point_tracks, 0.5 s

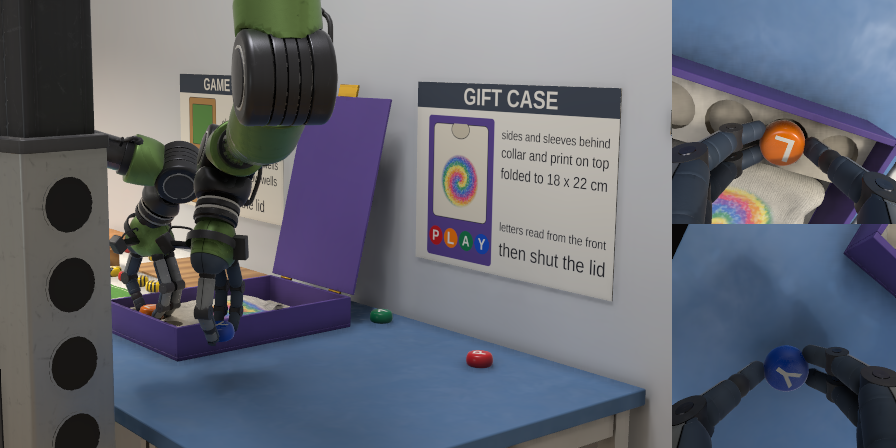R -160 140 1455, 2 95 30, 25 -30 92, 31, tips 0 -24 145, 12 24 147, -12 24 146. L -297 134 1712, 0 99 16, -79 -10 60, 31, tips 0 24 145, 12 -24 147, -12 -24 146. Base. Camera 454, 0 -99 -16
0: (213.3, 242.4, 1.419)
1: (211.1, 332.9, 1.432)
2: (224.2, 318.5, 1.479)
3: (0.000, -0.024, 0.145)
4: (0.012, 0.024, 0.147)
5: (-0.012, 0.024, 0.146)
10: (148.7, 232.5, 1.693)
11: (139.7, 303.7, 1.728)
12: (161.4, 308.4, 1.697)
13: (0.000, 0.024, 0.145)
14: (0.012, -0.024, 0.147)
15: (-0.012, -0.024, 0.146)
base: (0.000, 0.000, 0.000)

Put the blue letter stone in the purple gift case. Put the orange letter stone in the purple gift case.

0: (213.3, 242.4, 1.419)
1: (213.1, 330.7, 1.439)
2: (222.4, 320.5, 1.472)
3: (0.000, -0.011, 0.141)
4: (0.012, 0.012, 0.143)
5: (-0.012, 0.013, 0.143)
10: (148.6, 232.5, 1.693)
11: (138.5, 303.4, 1.729)
12: (162.3, 308.6, 1.696)
13: (0.000, 0.027, 0.145)
14: (0.012, -0.027, 0.147)
15: (-0.012, -0.027, 0.147)
